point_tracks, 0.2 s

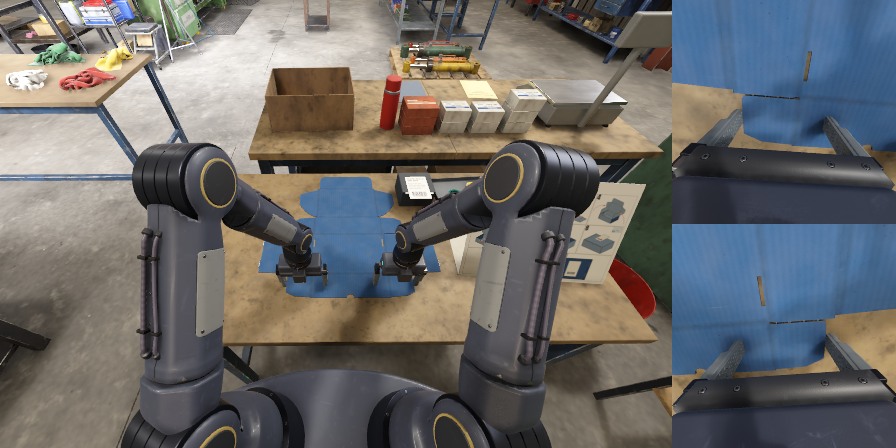R 177 170 800, -3 64 77, 100 1 3, 110. L -93 171 799, 3 64 77, 100 -2 -2, 110. Base. Head 0 50. Camera 737, 0 -64 -77
0: (403.6, 258.3, 0.708)
1: (372.8, 280.1, 0.798)
2: (416.4, 280.2, 0.802)
10: (298.4, 258.9, 0.707)
11: (325.6, 280.4, 0.798)
12: (281.8, 281.3, 0.800)
base: (0.000, 0.000, 0.000)
head: (-0.002, 0.873)

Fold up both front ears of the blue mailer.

0: (393.9, 259.6, 0.704)
1: (363.8, 281.3, 0.794)
2: (407.5, 281.7, 0.798)
10: (290.4, 259.8, 0.702)
11: (319.2, 281.1, 0.793)
12: (275.3, 282.3, 0.796)
